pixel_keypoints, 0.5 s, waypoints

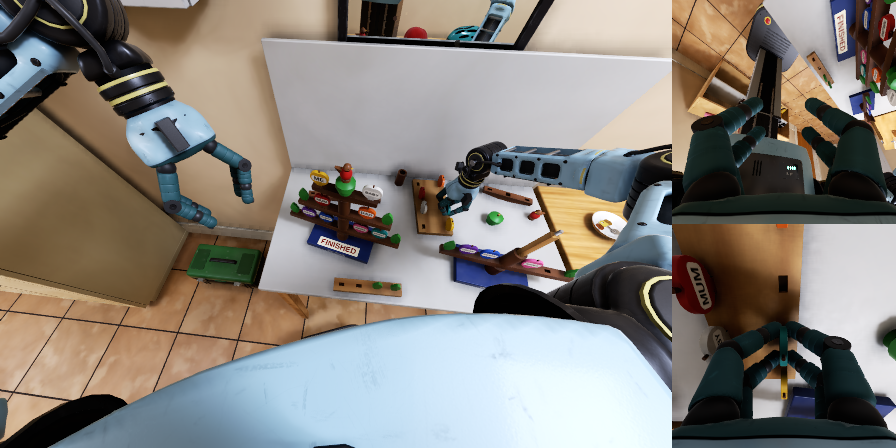R 369 -53 742, 0 49 87, 100 7 -4, 1, tips 19 -9 130, 19 8 131, -19 8 131, -19 -9 131. L -165 -31 330, 29 72 63, 73 -59 34, 43, tips 19 29 131, 19 -30 131, -19 -30 131, -19 29 131. Base. Head -14 60. Camera 661, 0 -50 -87

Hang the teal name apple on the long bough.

R633431463611467468615468469t500524485i500463471m500464473r500536474 L325345500408449502366487498i500500500m500501500r500500500 B500500500
